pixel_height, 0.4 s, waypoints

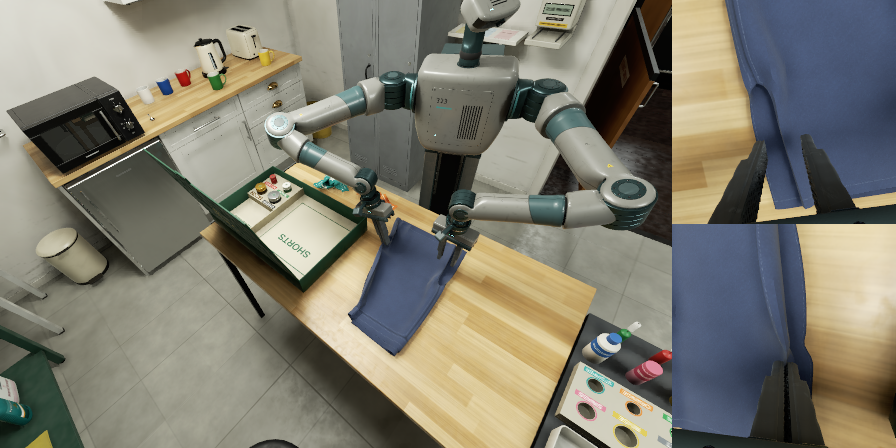R 84 922 737, 25 94 -23, -70 34 63, 2. L 280 905 628, -2 100 2, -76 -3 65, 38. Base. Camera 978, -8 74 67, 99 11 0

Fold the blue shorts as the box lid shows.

R384240056500500500498 L443264031498500498500 B500500500
